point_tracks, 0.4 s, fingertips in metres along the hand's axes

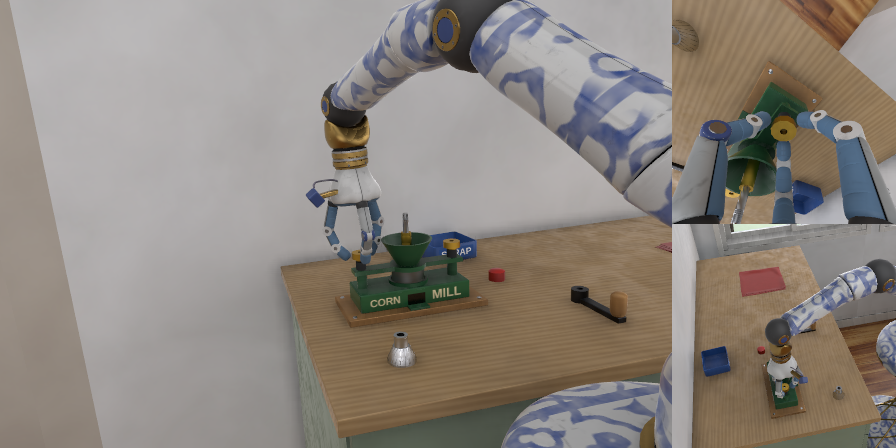R 42 48 891, 11 96 24, -27 -20 94, 35, tips 0 -26 147, 22 13 147, -22 12 147. Base. Camera 369, -8 -97 -23
0: (351.8, 182.5, 0.862)
1: (364.3, 254.6, 0.865)
2: (354.4, 246.7, 0.917)
3 thumb: (0.000, -0.026, 0.147)
4 index: (0.022, 0.013, 0.147)
5 middle: (-0.022, 0.012, 0.147)
base: (0.000, 0.000, 0.000)

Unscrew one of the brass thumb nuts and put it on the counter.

0: (351.7, 182.7, 0.862)
1: (362.2, 253.0, 0.876)
2: (356.0, 248.5, 0.906)
3 thumb: (0.000, -0.019, 0.147)
4 index: (0.016, 0.009, 0.147)
5 middle: (-0.016, 0.009, 0.147)
